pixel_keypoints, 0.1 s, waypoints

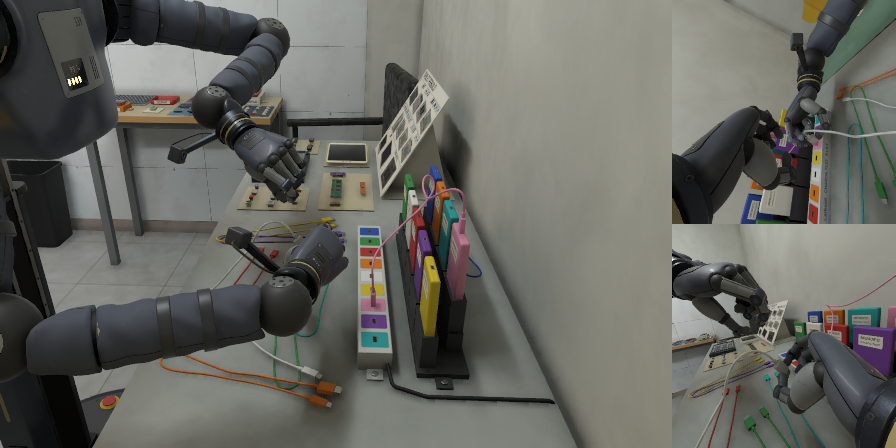R -54 41 850, -27 9 96, 71 -65 26, 4, tips 18 33 106, 18 60 108, 6 45 63, -10 43 56, -22 42 51. L -72 -35 843, 57 77 29, -38 -6 92, 14, tips 18 -27 107, 17 -67 108, 7 -43 74, -10 -40 66, -21 -39 60. Base. Camera 1265, 1 -90 -44

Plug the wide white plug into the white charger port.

R482526510461535510470525508t500508496i501492496m500500500r500500500l500500500 L411382496453470498460471492t500500500i500500500m500500500r500500500l500500500 B500500500
